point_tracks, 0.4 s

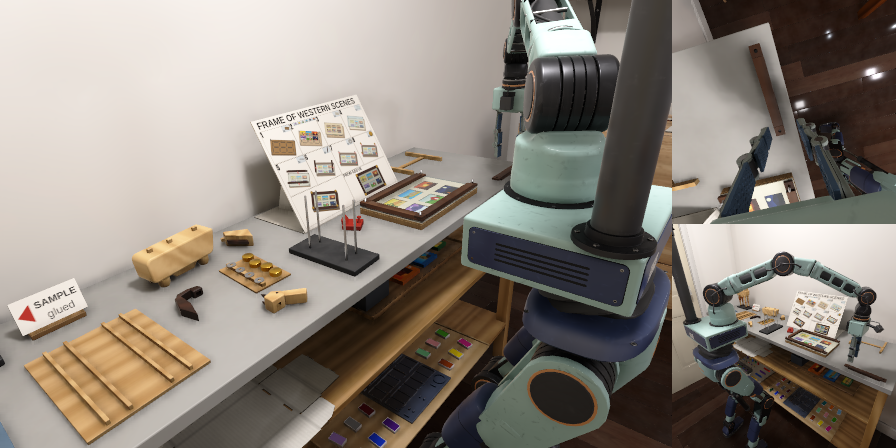R 512 -218 1336, 6 91 41, 74 23 -63, 46. Base. Camera 477, -6 -91 -41
0: (510.7, 108.9, 1.287)
1: (496.1, 148.4, 1.357)
2: (517.9, 151.2, 1.315)
base: (0.000, 0.000, 0.000)

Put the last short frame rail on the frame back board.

0: (510.6, 108.8, 1.286)
1: (495.9, 148.3, 1.356)
2: (517.8, 151.1, 1.315)
base: (0.000, -0.032, 0.000)
